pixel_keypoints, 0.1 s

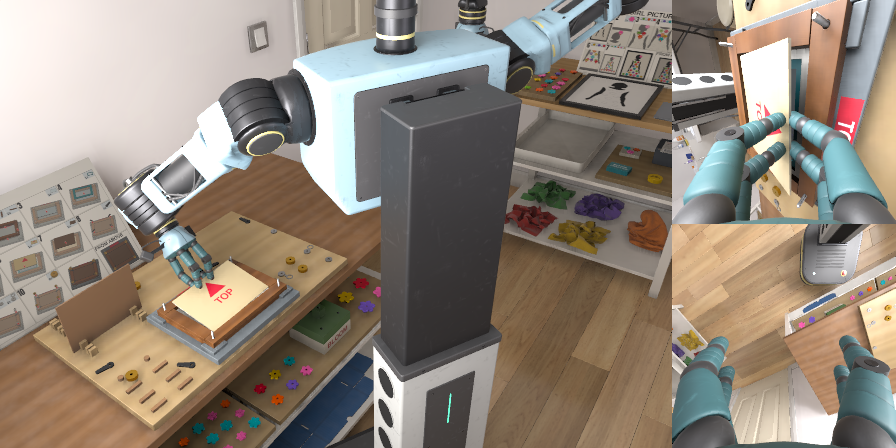R 311 -343 1370, 4 84 55, -90 27 -34, 112, tips 19 -66 131, 19 66 131, -19 66 131, -19 -66 131. L -307 128 1326, 56 83 8, -58 32 75, 0, tips 19 9 133, 19 -6 130, -19 -5 129, -19 10 132. Base. Camera 904, -4 -83 -55

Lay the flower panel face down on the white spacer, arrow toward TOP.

R634207500652276500607291500t500500500i500500500m500500500r500500500 L340520502367586503370583503t500485493i500514493m500510496r500482491 B500500500
